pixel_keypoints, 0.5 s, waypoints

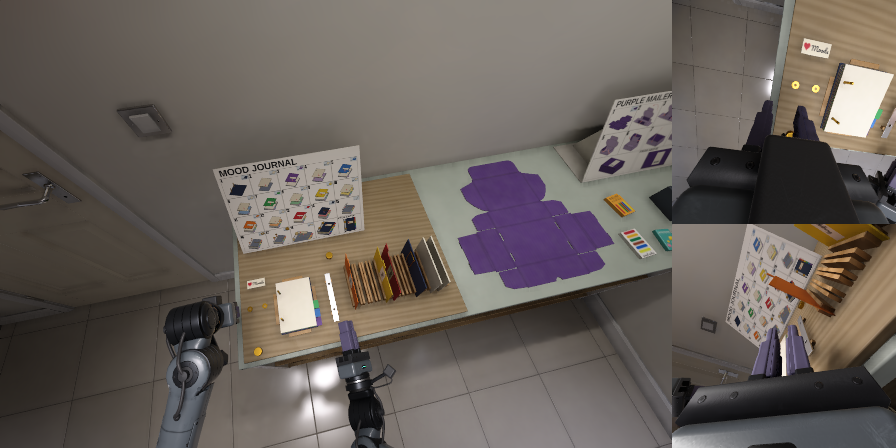R 28 282 767, -21 -86 46, 56 28 78, 13. L -279 233 717, -5 23 97, 98 -19 10, 30. Base. Head 0 62. Camera 1689, 0 -47 -88

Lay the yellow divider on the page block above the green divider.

R551707496533637503542635488 L374639500 B500500500
